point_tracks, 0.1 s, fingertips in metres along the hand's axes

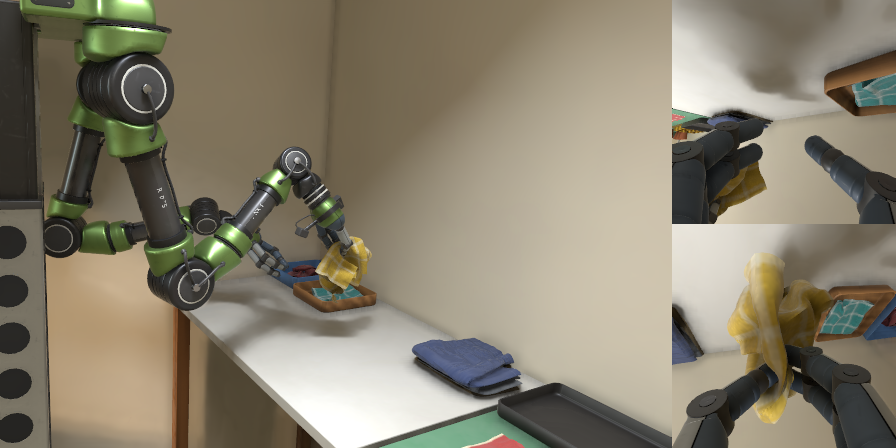R 10 58 1425, 26 71 65, -67 -35 66, 0, tips 0 -8 146, 12 5 147, -12 5 147. L -146 111 1592, 76 64 -3, 20 -19 96, 35, tips 0 26 146, 12 -26 147, -12 -25 146. Base. Camera 1376, 6 -98 -20
0: (325.0, 210.7, 1.347)
1: (341.9, 249.1, 1.418)
2: (336.2, 245.9, 1.432)
3 thumb: (0.000, -0.008, 0.146)
4 index: (0.012, 0.005, 0.147)
5 middle: (-0.012, 0.005, 0.147)
10: (244.9, 235.8, 1.596)
11: (282.4, 262.6, 1.618)
12: (276.4, 267.9, 1.566)
13 thumb: (0.000, 0.026, 0.146)
14 index: (0.012, -0.026, 0.147)
15 middle: (-0.012, -0.025, 0.146)
base: (0.000, 0.000, 0.000)

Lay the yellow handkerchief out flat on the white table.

0: (325.3, 204.5, 1.344)
1: (342.2, 243.3, 1.416)
2: (336.5, 240.2, 1.429)
3 thumb: (0.000, 0.017, 0.132)
4 index: (0.012, -0.015, 0.137)
5 middle: (-0.012, -0.015, 0.137)
10: (244.8, 236.0, 1.596)
11: (282.3, 262.7, 1.618)
12: (276.4, 268.0, 1.566)
14 index: (0.012, -0.025, 0.147)
